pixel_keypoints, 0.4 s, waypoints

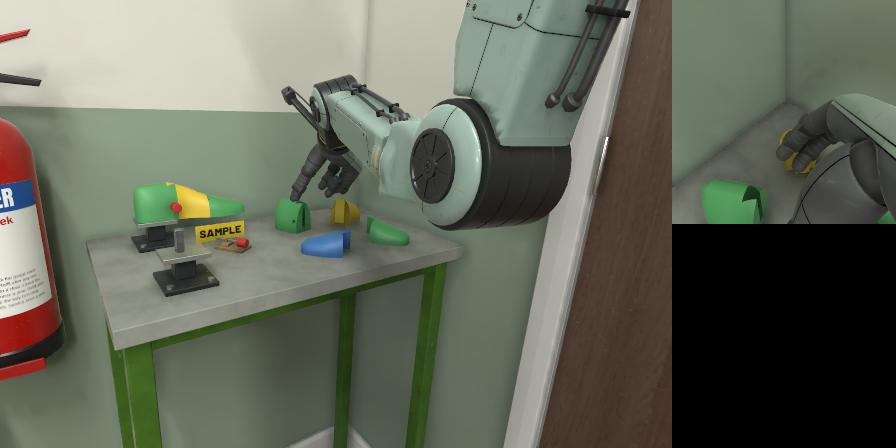R -48 -70 851, -49 67 56, 60 -21 77, 78, tips 19 8 149, 31 105 150, 8 104 150, -13 49 80. Base. Camera 280, 4 -96 -29

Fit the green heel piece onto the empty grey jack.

R488405556448471557474461545t500506500i499495500m500494500r500500499 B500500500
